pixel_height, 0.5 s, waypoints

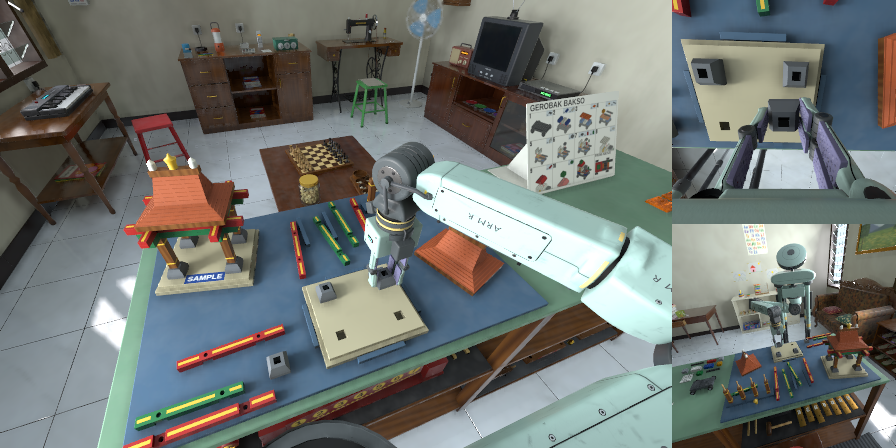R 99 458 362, 0 100 2, 94 -1 35, 37. Base. Camera 567, 0 66 75, 100 0 0

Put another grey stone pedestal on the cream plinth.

R401304074499500500464 B500500500
